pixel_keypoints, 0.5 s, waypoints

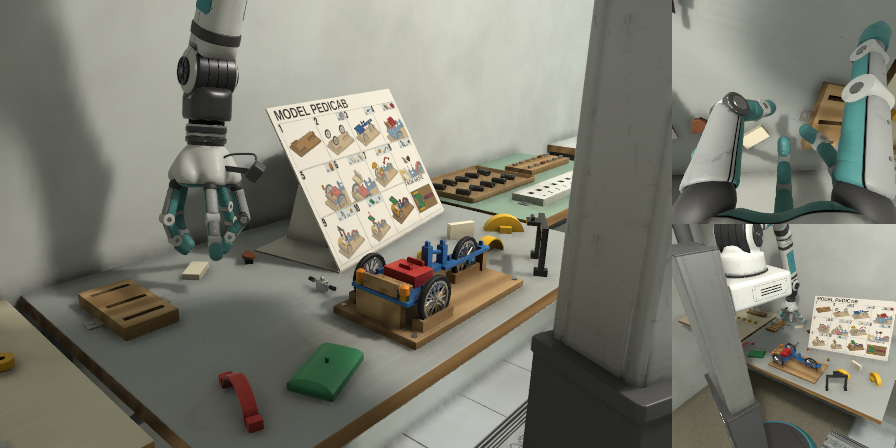R -202 30 881, -6 99 15, -100 -5 -7, 42, tips 0 -29 146, 107 -34 135, 17 23 146, -17 23 146, -108 -35 133. Base. Camera 388, 0 -95 -31

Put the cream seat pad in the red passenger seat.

R364401527384522502346508565t500486500i504499496m509512500r491512500l496499495 B500500500
